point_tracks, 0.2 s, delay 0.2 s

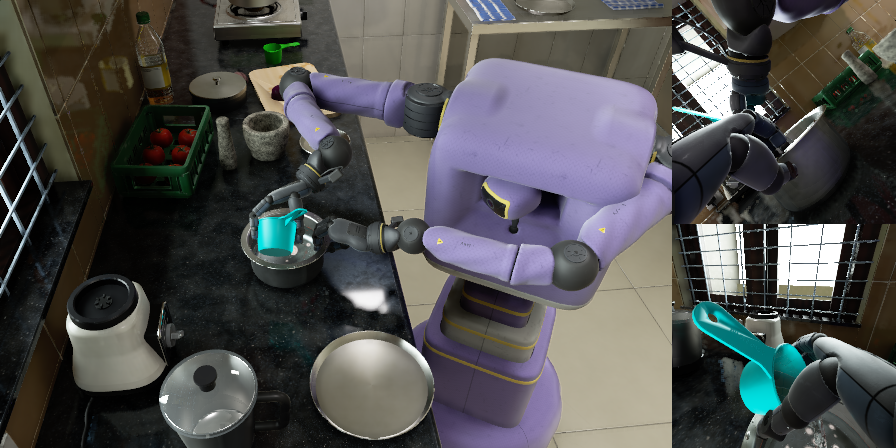R -114 21 1114, -11 99 1, -98 -11 -19, 71, tips 15 -2 106, 26 84 106, 7 84 106. L -28 45 1194, -62 50 60, 76 57 31, 1, tips 17 -30 105, 26 -48 106, 7 -48 106. Camera 899, 0 -75 -66
0: (283.9, 172.9, 1.114)
1: (299.7, 235.9, 1.123)
2: (254.0, 231.0, 1.106)
3: (0.015, -0.002, 0.106)
4: (0.026, 0.084, 0.106)
5: (0.007, 0.084, 0.106)
10: (358.3, 215.5, 1.122)
11: (325.6, 247.3, 1.197)
12: (317.8, 241.6, 1.191)
13: (0.017, -0.030, 0.105)
14: (0.026, -0.048, 0.106)
15: (0.007, -0.048, 0.106)

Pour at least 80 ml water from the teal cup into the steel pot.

0: (285.0, 172.5, 1.134)
1: (296.2, 234.0, 1.121)
2: (257.9, 228.6, 1.108)
3: (0.018, 0.028, 0.107)
4: (0.026, 0.057, 0.104)
5: (0.007, 0.067, 0.106)
10: (359.2, 215.8, 1.122)
11: (325.6, 247.1, 1.197)
12: (318.4, 241.8, 1.190)
13: (0.019, -0.054, 0.094)
14: (0.026, -0.028, 0.094)
15: (0.007, -0.036, 0.100)
